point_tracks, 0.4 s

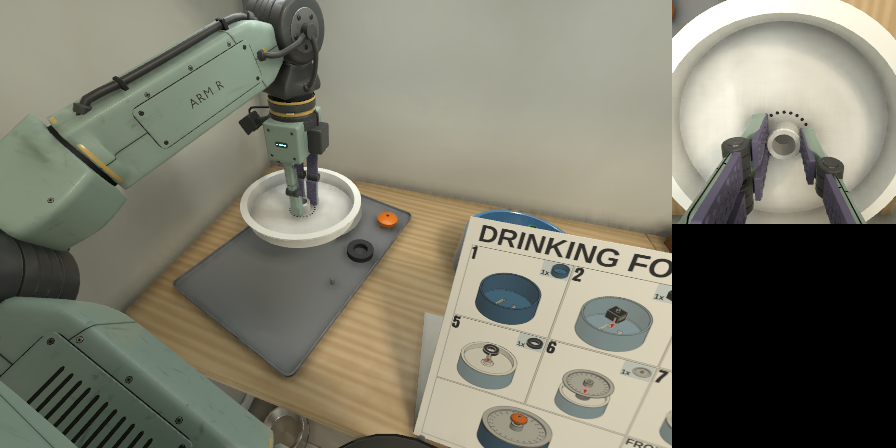R -59 -42 489, 0 75 66, -32 63 -71, 26. Base. Camera 468, 0 -75 -67
0: (294.0, 131.7, 0.410)
1: (305.8, 191.4, 0.505)
2: (294.9, 206.5, 0.473)
base: (0.000, 0.000, 0.000)

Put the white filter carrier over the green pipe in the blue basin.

0: (364.4, 126.9, 0.416)
1: (361.4, 190.6, 0.503)
2: (358.3, 197.0, 0.489)
